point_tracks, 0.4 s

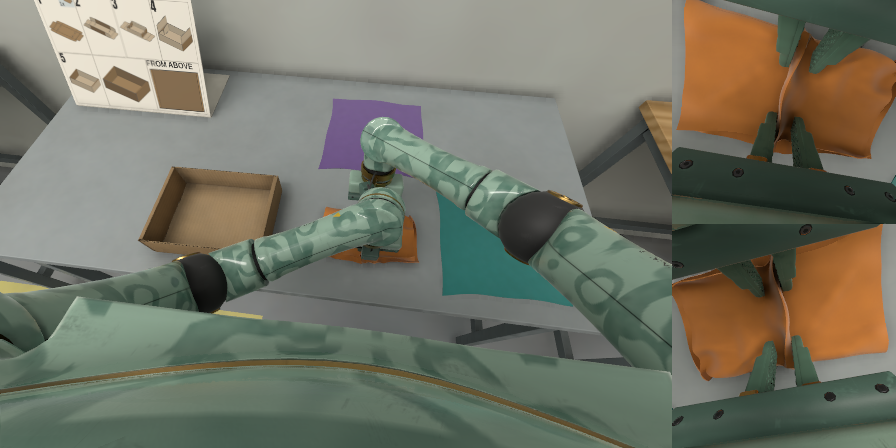R 81 -14 685, -3 68 73, -100 -9 4, 20. L 71 52 653, 2 30 95, 99 10 -5, 19. Base. Head 7 63. Camera 1400, 0 -45 -89
0: (375.7, 177.1, 0.597)
1: (377.3, 218.0, 0.685)
2: (360.6, 216.5, 0.686)
10: (371.9, 231.4, 0.538)
11: (374.9, 246.8, 0.652)
12: (357.6, 245.0, 0.654)
base: (0.000, 0.000, 0.000)
head: (0.120, 1.099)

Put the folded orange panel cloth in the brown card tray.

0: (375.5, 178.1, 0.600)
1: (376.1, 218.8, 0.687)
2: (362.0, 217.5, 0.689)
10: (371.1, 232.8, 0.542)
11: (373.1, 247.8, 0.655)
12: (358.2, 246.1, 0.657)
